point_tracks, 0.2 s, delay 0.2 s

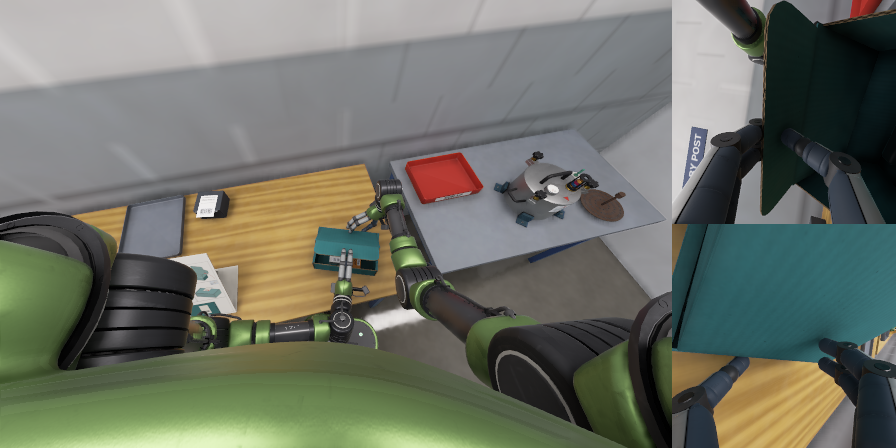R 91 21 944, -62 58 52, -69 -10 -71, 75, tips 0 -47 145, 12 46 147, -12 45 147. L 38 103 781, 11 -96 27, 2 28 96, 0, tips 0 5 143, 12 -9 147, -12 -10 147. Base. Camera 952, 0 -46 -89
0: (377.4, 210.5, 0.881)
1: (363.6, 229.0, 0.978)
2: (349.3, 227.1, 0.910)
3: (0.000, -0.047, 0.145)
4: (0.012, 0.046, 0.147)
5: (-0.012, 0.045, 0.147)
10: (342.5, 289.0, 0.748)
11: (345.8, 253.4, 0.790)
12: (345.9, 252.5, 0.771)
13: (0.000, 0.005, 0.143)
14: (0.012, -0.009, 0.147)
15: (-0.012, -0.010, 0.147)
base: (0.000, 0.000, 0.000)

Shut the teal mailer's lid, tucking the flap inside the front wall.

0: (377.4, 210.5, 0.881)
1: (363.6, 229.1, 0.978)
2: (349.3, 227.2, 0.909)
10: (342.0, 290.3, 0.797)
11: (345.5, 256.0, 0.811)
12: (345.5, 256.6, 0.791)
13: (0.000, -0.011, 0.134)
14: (0.012, 0.013, 0.135)
15: (-0.012, 0.011, 0.136)
